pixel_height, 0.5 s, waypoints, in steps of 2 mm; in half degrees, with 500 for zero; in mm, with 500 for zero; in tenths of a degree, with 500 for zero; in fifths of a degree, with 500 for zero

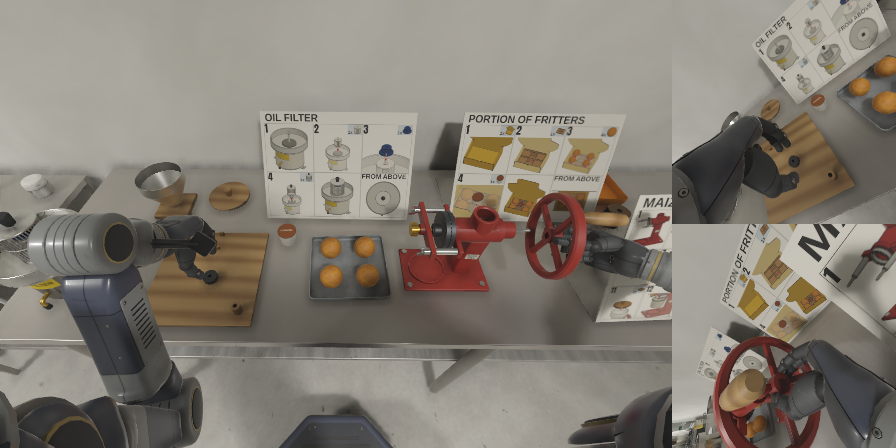R 457 476 363, -97 7 22, 22 52 82, 27, tips 14 26 124, 23 67 125, 6 69 126, -10 43 56, -22 42 51. L -249 455 293, 0 100 0, 0 0 -100, 38, tips 15 -20 124, 23 -73 126, 7 -74 125, -10 -40 66, -22 -39 60. Base. Head 0 50. Camera 1477, 0 77 64, 100 0 0

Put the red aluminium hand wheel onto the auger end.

R545239493506494505485t505536484i499484495m498481493r500500500l500500500 L202260511t500500500m500500500r500500499l500500500 B500500500
